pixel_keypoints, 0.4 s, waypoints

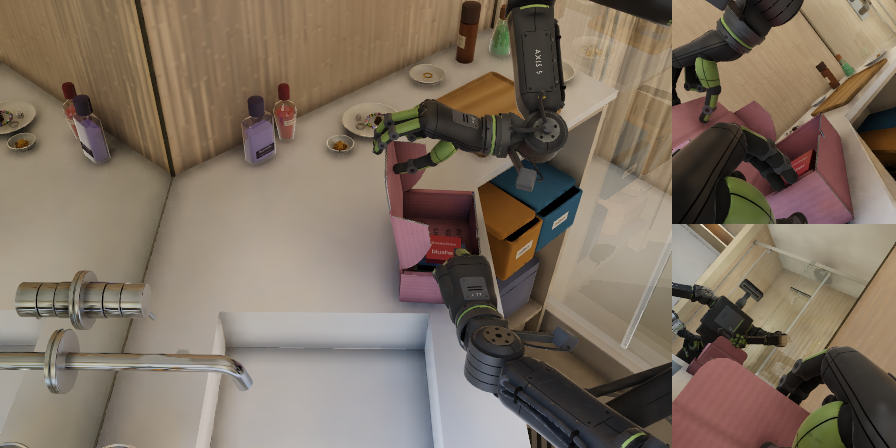R 83 -103 1067, -79 40 47, -61 -61 -50, 36, tips 15 21 124, 24 72 125, 6 72 126, -10 40 66, -22 39 59. L 194 95 1075, -5 17 98, 5 98 -17, 27, tips 15 -26 124, 23 -67 126, 6 -68 126, -10 -40 66, -21 -39 60. Base. Camera 1715, 0 -73 -68

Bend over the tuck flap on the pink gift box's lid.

R622343501562415499544383502t500505500i500495500m500495500r500500500l500500500 L643585508626614507623583505t500500500i500501500m500508499r500500500l501500500 B500500500
